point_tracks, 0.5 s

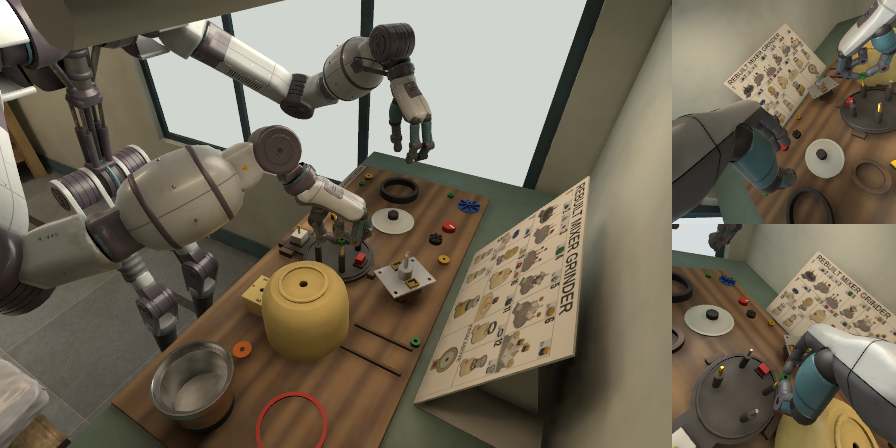R 13 43 782, 1 78 62, 99 9 -14, 3, tips 24 41 133, 27 73 135, 9 56 79. L 173 -183 929, 1 78 63, -50 -54 68, 41, tips 21 -27 153, 34 -88 154, 10 -89 154. Base. Camera 629, -2 -78 -62
0: (341.0, 196.1, 0.708)
1: (335.7, 243.2, 0.784)
2: (346.6, 244.3, 0.781)
3: (0.024, 0.041, 0.133)
4: (0.027, 0.073, 0.135)
5: (0.009, 0.056, 0.079)
10: (410.4, 101.9, 0.854)
11: (397.4, 144.5, 0.950)
12: (412.8, 154.4, 0.908)
13: (0.021, -0.027, 0.153)
14: (0.034, -0.088, 0.154)
15: (0.010, -0.089, 0.154)
base: (0.000, 0.000, 0.000)

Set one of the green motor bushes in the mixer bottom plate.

0: (340.9, 199.7, 0.713)
1: (336.3, 246.2, 0.789)
2: (345.7, 247.1, 0.786)
3: (0.025, 0.047, 0.131)
4: (0.028, 0.067, 0.133)
5: (0.009, 0.055, 0.079)
10: (410.4, 101.9, 0.854)
11: (397.4, 144.5, 0.950)
12: (412.9, 154.5, 0.908)
15: (0.010, -0.090, 0.154)
